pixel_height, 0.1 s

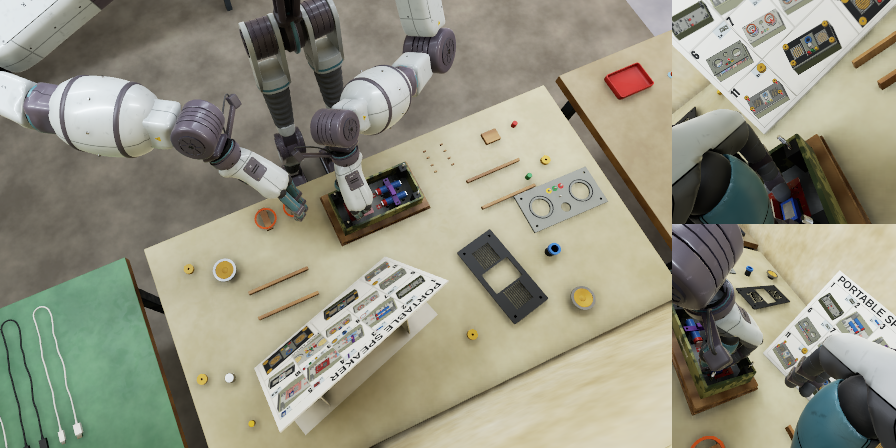R -151 993 394, 0 100 1, 86 0 -51, 119, tips 21 -14 152, 30 130 154, 6 130 155. L 31 1143 425, 3 99 9, -47 -7 88, 11, tips 21 -36 153, 23 -78 154, 9 -55 81. Base. Camera 1185, -1 95 31, 100 1 0

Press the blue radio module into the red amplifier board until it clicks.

R273193192t500500500i500500500m500500500 L352203042500500500504t501502500i500497501m500500500 B500500500
